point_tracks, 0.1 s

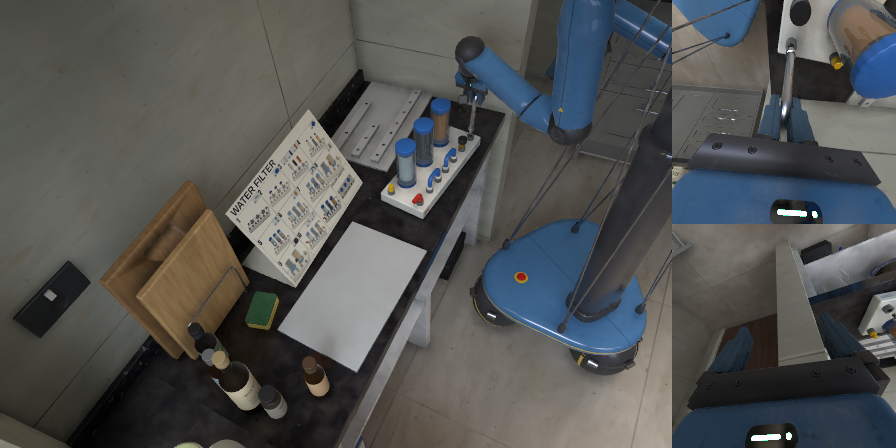R 685 -493 1572, -10 45 89, -61 67 -41, 94. L 422 -376 1526, 33 33 88, -80 -41 45, 15. Base. Camera 1988, -13 -60 -79
0: (578.1, 32.4, 1.465)
1: (565.5, 52.8, 1.595)
2: (549.4, 73.0, 1.548)
10: (472.5, 73.6, 1.420)
11: (470.9, 95.4, 1.534)
12: (481.7, 98.9, 1.518)
base: (0.000, 0.000, 0.000)

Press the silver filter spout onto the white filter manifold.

0: (578.0, 32.3, 1.466)
1: (565.4, 52.8, 1.596)
2: (549.3, 73.0, 1.549)
10: (472.1, 74.4, 1.422)
11: (472.9, 96.9, 1.532)
12: (479.0, 98.9, 1.523)
